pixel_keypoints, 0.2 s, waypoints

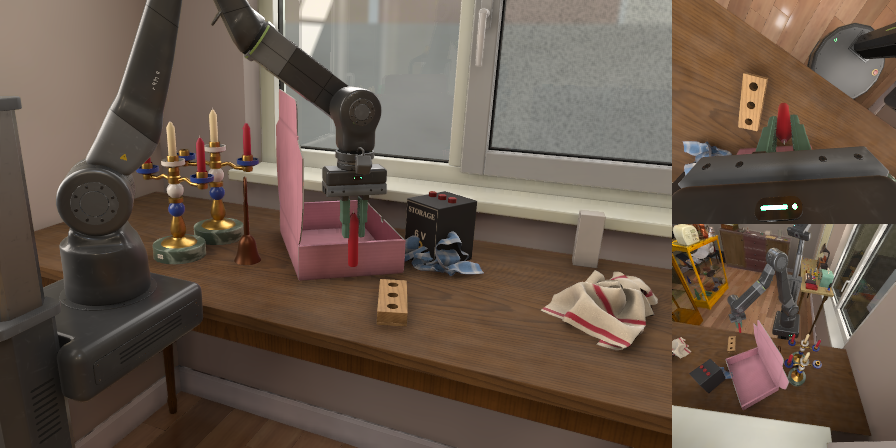R 32 12 1052, -1 95 31, -98 6 -21, 18. Base. Camera 1373, 2 -95 -31

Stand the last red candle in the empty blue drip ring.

R473368512478461510468462514 B500500500
